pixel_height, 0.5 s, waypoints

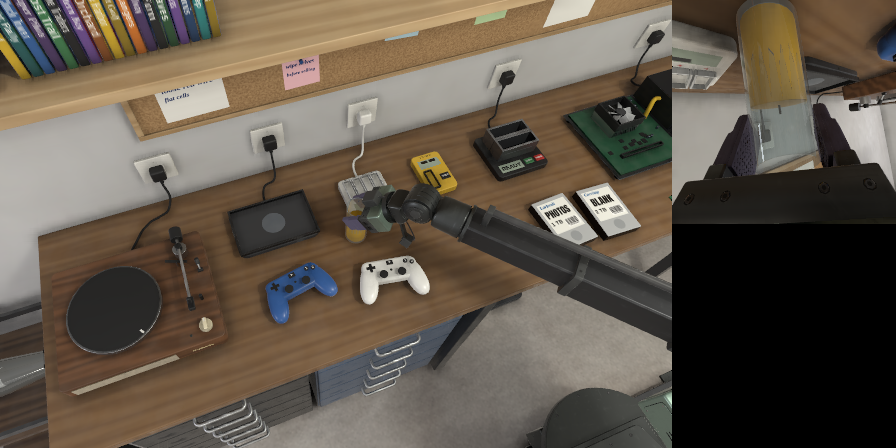R 61 913 589, -71 64 29, -37 0 -93, 55. Base. Camera 1018, 1 85 52, 100 -2 0

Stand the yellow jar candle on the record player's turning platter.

R358180229500500500489
